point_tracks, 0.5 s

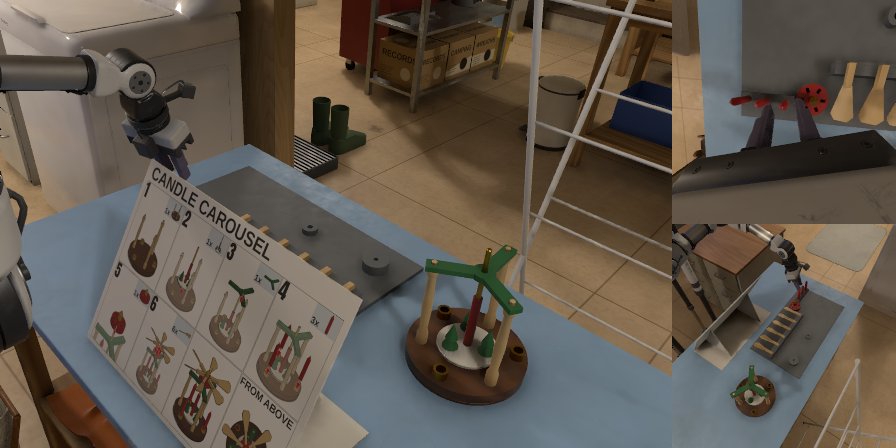R -300 -100 1114, 12 61 78, 88 29 -36, 29. Base. Camera 685, 5 -83 -56
0: (151.7, 121.7, 1.020)
1: (164.6, 166.0, 1.123)
2: (185.2, 172.9, 1.105)
base: (0.000, 0.000, 0.000)

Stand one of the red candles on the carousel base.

0: (152.1, 131.7, 1.034)
1: (164.8, 174.0, 1.138)
2: (185.2, 181.0, 1.120)
